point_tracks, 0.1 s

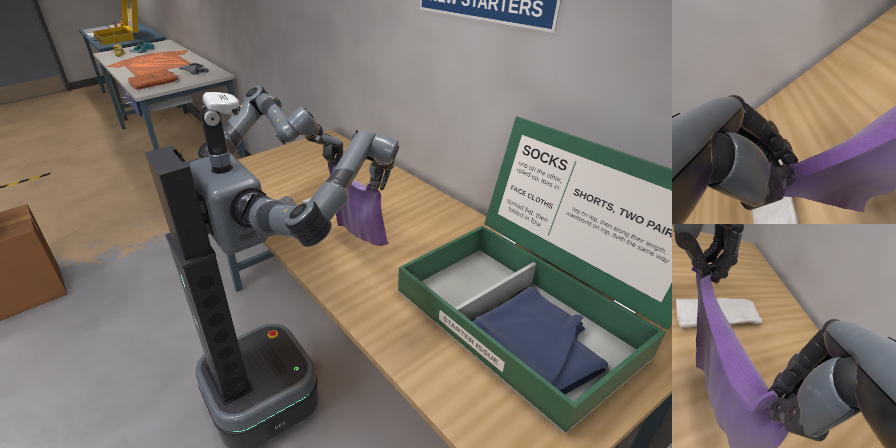R 125 -130 1555, -14 78 61, 26 -56 78, 0, tips 14 35 123, 24 49 125, 6 48 125, -13 48 121. L -10 -217 1705, 5 83 56, -79 38 -48, 0, tips 17 -46 120, 25 -59 125, 6 -57 124, -13 -51 121. Base. Camera 1076, -6 -83 -56
0: (380.1, 152.2, 1.482)
1: (372.1, 185.2, 1.547)
2: (373.3, 182.2, 1.563)
3: (0.014, 0.035, 0.123)
4: (0.024, 0.049, 0.125)
5: (0.006, 0.048, 0.125)
6: (-0.013, 0.048, 0.121)
10: (330.4, 132.5, 1.637)
11: (330.2, 164.2, 1.700)
12: (334.6, 162.5, 1.709)
13: (0.017, -0.046, 0.120)
14: (0.025, -0.059, 0.125)
15: (0.006, -0.057, 0.124)
16: (-0.013, -0.051, 0.121)
base: (0.000, 0.000, 0.000)

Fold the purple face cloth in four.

0: (380.4, 156.7, 1.480)
1: (369.6, 188.4, 1.549)
2: (371.2, 185.5, 1.564)
3: (0.023, 0.074, 0.102)
4: (0.022, 0.025, 0.111)
5: (0.006, 0.035, 0.117)
10: (328.3, 134.7, 1.637)
11: (328.1, 166.4, 1.699)
12: (332.5, 164.7, 1.709)
13: (0.023, -0.075, 0.103)
14: (0.023, -0.034, 0.113)
15: (0.006, -0.045, 0.119)
16: (-0.013, -0.052, 0.121)
